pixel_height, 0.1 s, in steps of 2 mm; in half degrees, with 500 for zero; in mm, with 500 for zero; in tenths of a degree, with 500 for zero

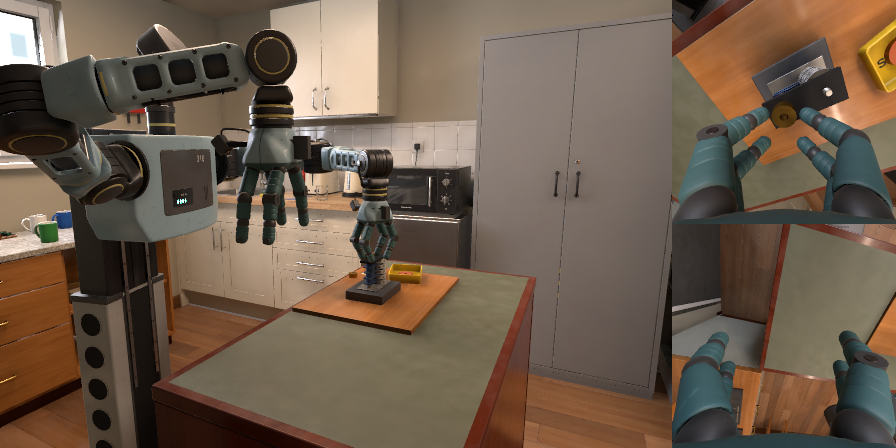R -87 109 612, 0 100 0, 27 0 96, 112, tips 19 -66 131, 19 66 131, -19 66 131, -19 -66 131. L 91 263 1052, -1 100 -1, 83 1 56, 31, tips 19 24 131, 19 -23 131, -19 -23 131, -19 23 131. Base. Camera 1253, 0 18 98, 100 1 0

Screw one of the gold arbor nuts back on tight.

R275224572 L376252495501443500499t500500500i500500500m500500500r500500500 B500500500
